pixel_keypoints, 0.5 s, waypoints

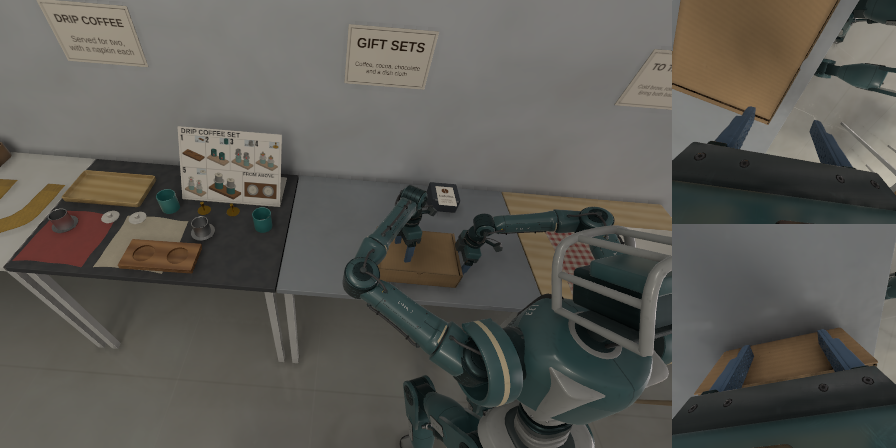R 458 140 1264, -13 65 75, -7 74 -66, 90. L 219 83 1112, -3 76 65, 21 64 -74, 77. Base. Camera 1058, 5 -66 -75

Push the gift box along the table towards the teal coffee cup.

R614522500599534500603570500 B500500500
